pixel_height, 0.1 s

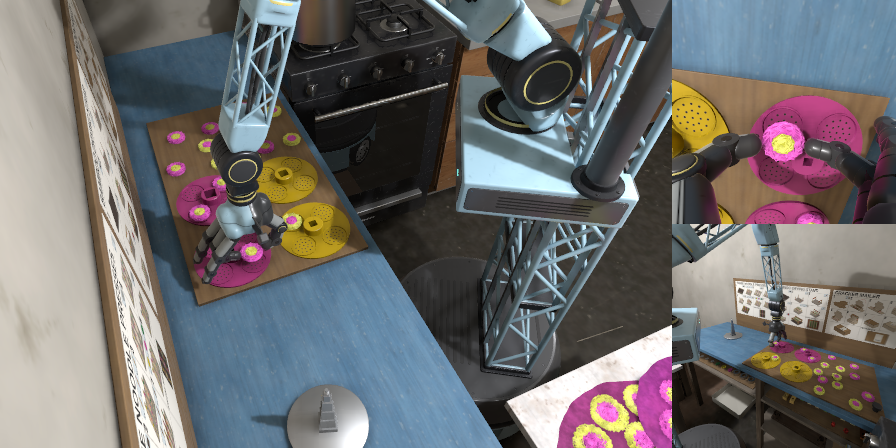R -199 901 718, -3 100 -2, -88 -4 -47, 49, tips 0 -38 160, 30 112 166, 0 34 161, -30 113 166. Base. Camera 947, -1 75 66, 100 1 0

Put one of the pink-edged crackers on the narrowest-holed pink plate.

R252256031500500500496t500502499i500500500m500498499r500500500
